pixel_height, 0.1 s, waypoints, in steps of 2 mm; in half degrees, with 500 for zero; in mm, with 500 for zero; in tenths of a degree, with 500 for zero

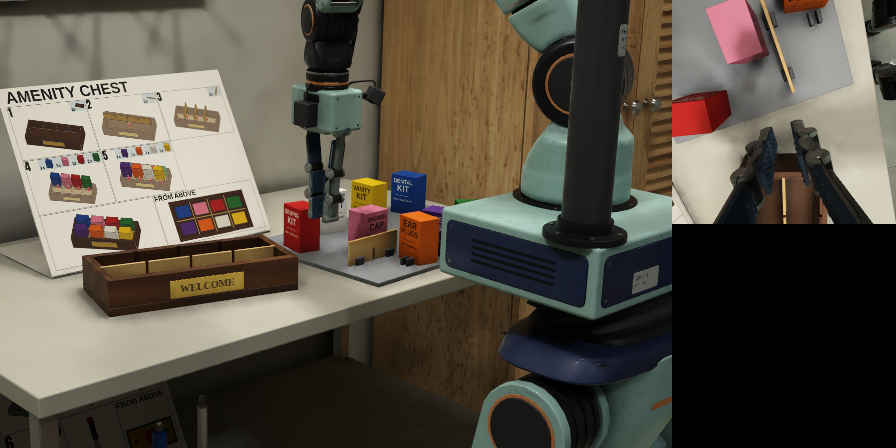R -9 423 1646, -1 100 1, 66 1 -75, 20. Base. Camera 1389, 1 26 96, 100 -2 0

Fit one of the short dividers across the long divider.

R341205482500502499500 B500500500
